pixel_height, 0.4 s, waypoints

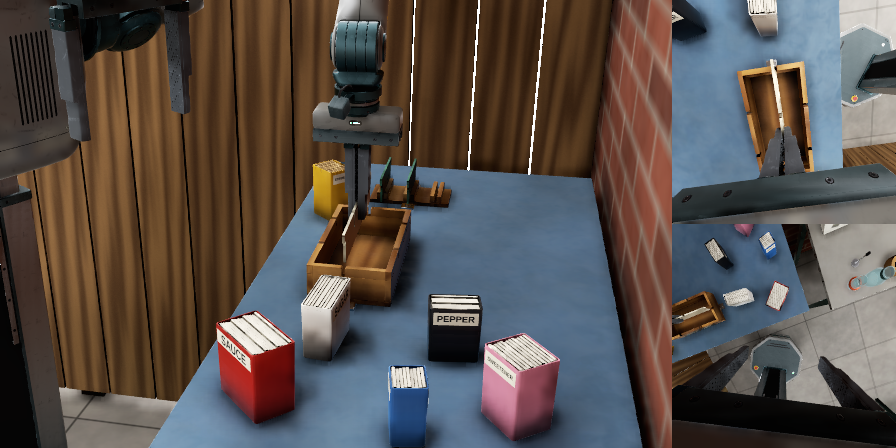R -230 281 955, 0 100 0, -65 0 -76, 128. L 34 525 1264, 1 100 5, -98 0 19, 3. Base. Camera 627, 0 40 92, 100 0 0

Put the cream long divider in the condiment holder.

R131114346500500500500 L356220082500500500497 B500500500
